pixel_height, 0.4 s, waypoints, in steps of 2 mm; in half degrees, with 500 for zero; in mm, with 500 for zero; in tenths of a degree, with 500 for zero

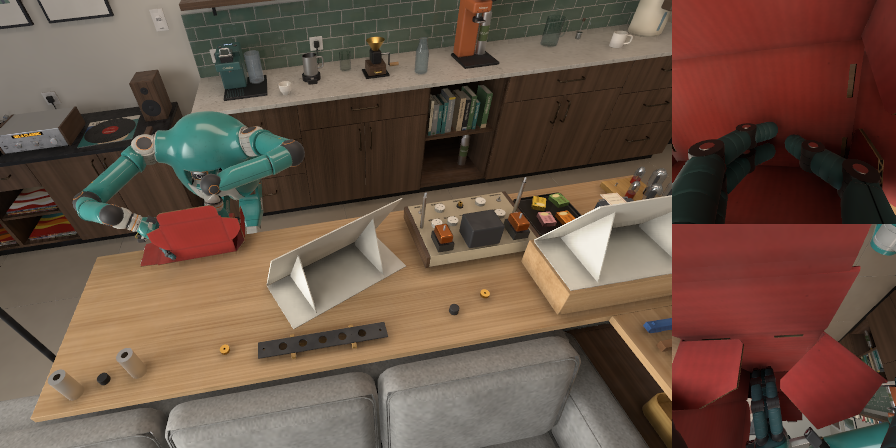R -631 955 987, 76 64 13, -17 1 99, 126, tips 0 -102 125, 12 101 129, -12 102 129. L -491 966 968, -14 98 -15, 99 15 4, 7, tips 0 10 142, 12 -14 145, -12 -15 146. Base. Camera 1854, -5 68 73, 100 7 0

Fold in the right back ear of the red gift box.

R180238449501499500500t500500501i500486509m500487508 L219243440501500500507t500506503i500498501m500500500 B500500500
